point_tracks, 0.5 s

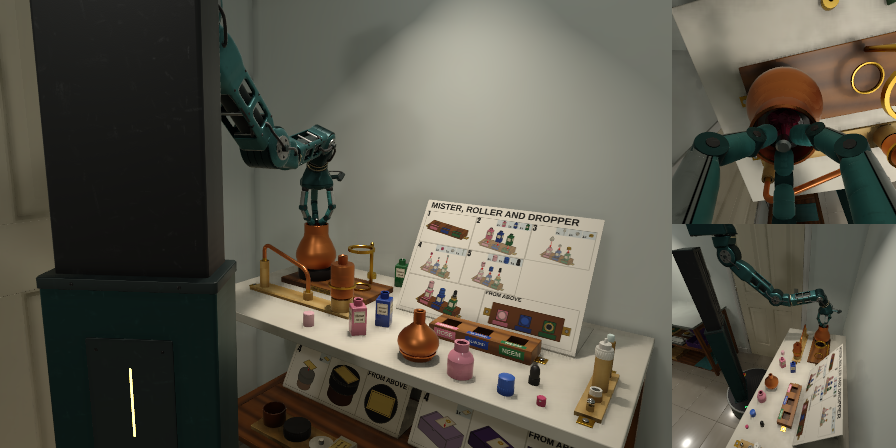R -57 -12 1407, -1 98 21, 18 21 -96, 14, tips 0 -16 152, 13 8 152, -13 7 152. Base. Camera 1251, 2 -98 -20
0: (315.6, 177.3, 1.381)
1: (314.6, 217.5, 1.423)
2: (316.2, 220.0, 1.390)
3: (0.000, -0.016, 0.152)
4: (0.013, 0.008, 0.152)
5: (-0.013, 0.007, 0.152)
base: (0.000, 0.000, 0.000)

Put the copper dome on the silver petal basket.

0: (315.8, 172.1, 1.377)
1: (314.2, 211.8, 1.431)
2: (317.0, 215.8, 1.375)
3: (0.000, -0.030, 0.152)
4: (0.026, 0.015, 0.152)
5: (-0.026, 0.015, 0.152)
